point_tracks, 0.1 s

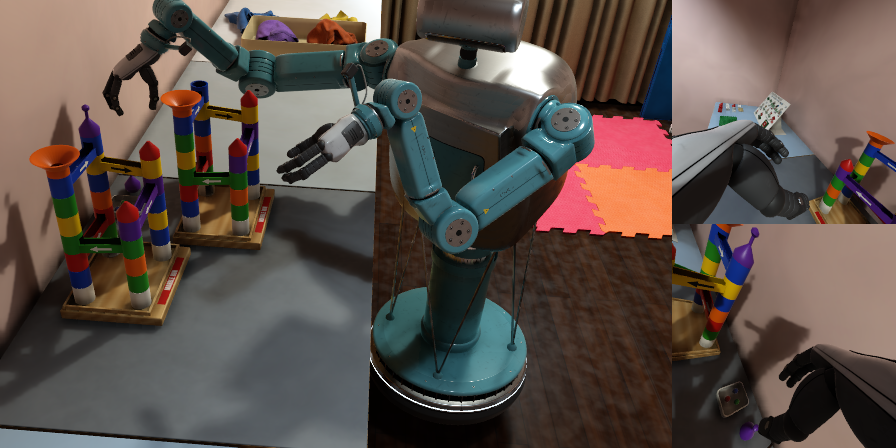R -445 -261 1537, -4 83 56, -90 21 -38, 57, tips 15 11 124, 21 82 125, 4 83 126. L -80 -109 1205, -86 37 36, 14 -51 85, 56, tips 15 -11 124, 21 -82 125, 4 -82 125. Base. Camera 1663, 4 -82 -57
0: (127.9, 53.4, 1.470)
1: (151.9, 103.0, 1.551)
2: (116.9, 108.1, 1.522)
3: (0.015, 0.011, 0.124)
4: (0.021, 0.082, 0.125)
5: (0.004, 0.083, 0.126)
10: (348.5, 132.1, 1.161)
11: (293.1, 151.3, 1.237)
12: (284.5, 170.3, 1.173)
13: (0.015, -0.011, 0.124)
14: (0.021, -0.082, 0.125)
15: (0.004, -0.082, 0.125)
base: (0.000, 0.000, 0.000)

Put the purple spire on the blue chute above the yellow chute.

0: (127.3, 54.5, 1.469)
1: (151.5, 103.9, 1.552)
2: (116.5, 109.1, 1.522)
3: (0.016, 0.011, 0.124)
4: (0.021, 0.083, 0.125)
5: (0.004, 0.084, 0.126)
10: (347.7, 133.2, 1.162)
11: (292.5, 152.5, 1.238)
12: (284.0, 171.6, 1.174)
